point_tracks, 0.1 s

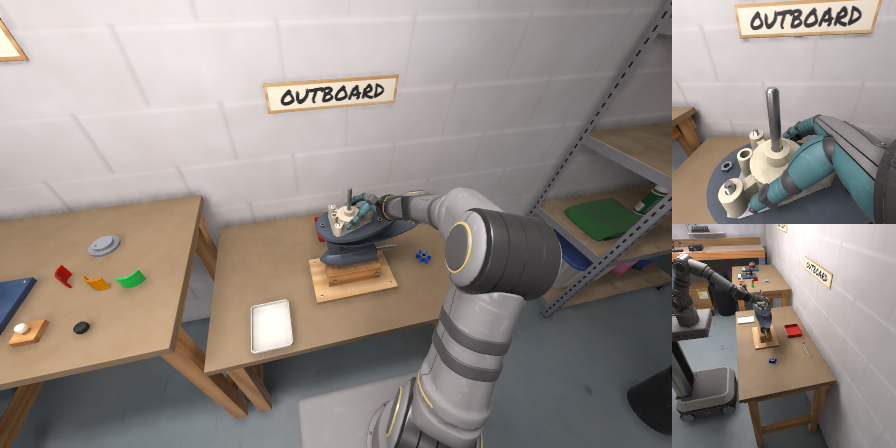R 38 -27 758, -72 48 50, 4 -69 72, 81, tips 12 -9 104, 17 85 105, 3 87 105. Base. Head -12 44. Camera 805, 0 -72 -69
0: (382.8, 190.3, 0.698)
1: (348.5, 225.9, 0.722)
2: (348.5, 202.1, 0.794)
3: (0.012, -0.009, 0.104)
4: (0.017, 0.085, 0.105)
5: (0.003, 0.087, 0.105)
base: (0.000, 0.000, 0.000)
head: (-0.208, 0.768)

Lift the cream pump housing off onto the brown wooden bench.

0: (382.8, 190.2, 0.698)
1: (348.5, 225.0, 0.724)
2: (348.5, 202.8, 0.792)
3: (0.012, -0.003, 0.104)
4: (0.017, 0.079, 0.105)
5: (0.003, 0.083, 0.105)
head: (-0.207, 0.767)
